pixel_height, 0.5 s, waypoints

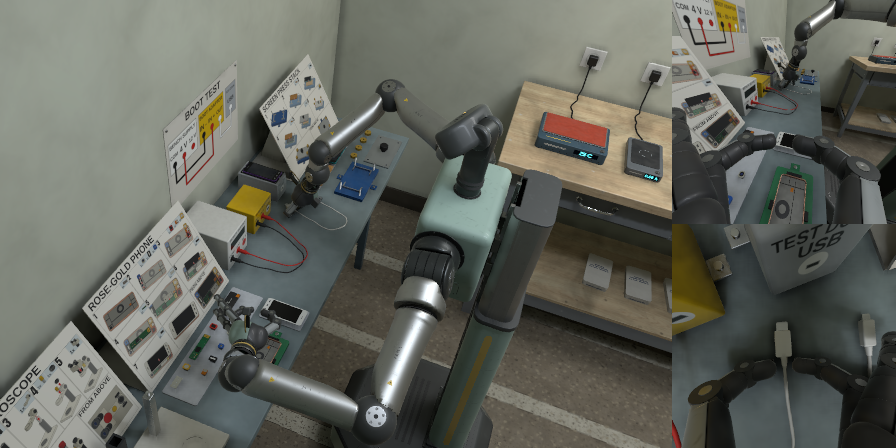R -6 1471 1629, -27 93 25, 62 -3 79, 16, tips 0 -17 128, 23 102 129, 0 16 131, -23 104 128. L -81 1283 1044, 13 21 97, 99 2 -13, 16, tips 0 18 129, 23 -102 129, 0 -16 131, -23 -102 129. Base. Camera 1473, 6 68 73, 100 -9 0

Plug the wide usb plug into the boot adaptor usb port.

R294210000498499500490t500504501i500500500m500493500r500499501 L257308190500500500499t500500500i500500500m500500500r500500500 B500500500
